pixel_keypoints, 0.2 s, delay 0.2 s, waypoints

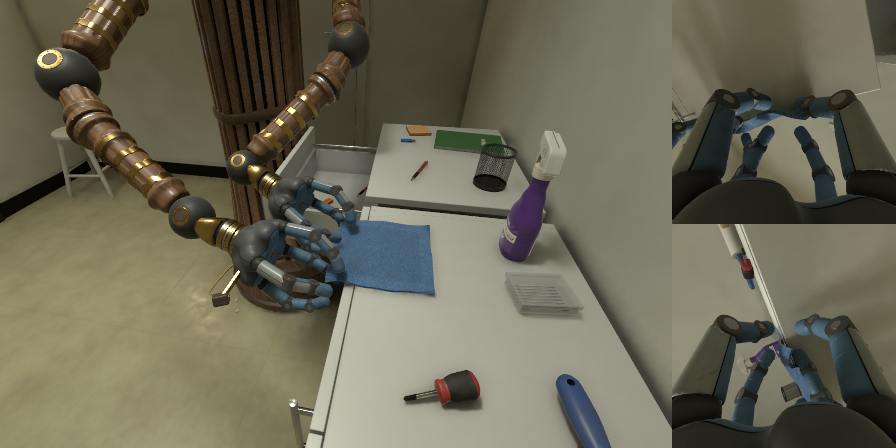R -15 102 568, 90 41 -15, 22 -15 96, 47, tips 0 -32 179, 34 0 180, 0 34 179, -34 0 179. L 10 17 690, 80 53 -27, 43 -20 88, 50, tips 0 34 179, 37 0 178, 0 -36 179, -37 0 179. Camera 1223, -1 -81 -59

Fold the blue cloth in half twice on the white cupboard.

R432542511488591528495578497t500509500i490500500m500491499r510500500 L462467507510506498500513518t500492500i494500500m500508500r507500500
